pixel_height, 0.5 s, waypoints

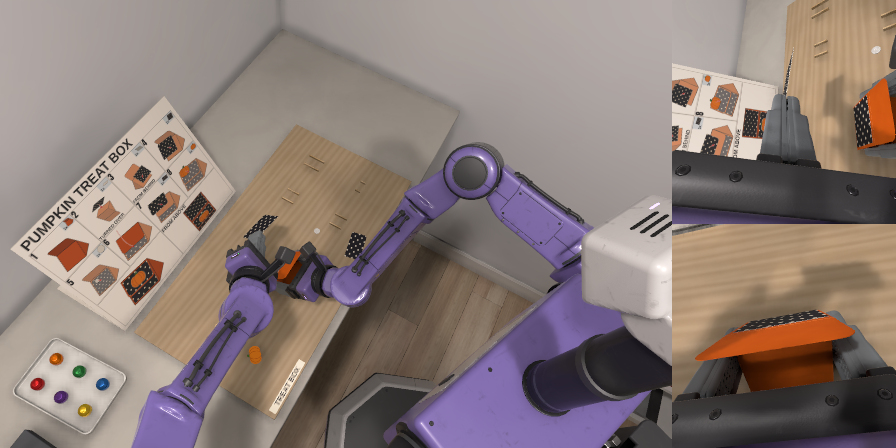R -42 1041 420, -69 60 40, 49 -1 87, 77. L -90 873 415, -1 49 87, 56 72 -40, 0. Base. Camera 1074, 7 88 46, 100 -8 0

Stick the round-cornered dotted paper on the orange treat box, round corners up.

R292271053500500500517 L248247216513525517500 B500500500
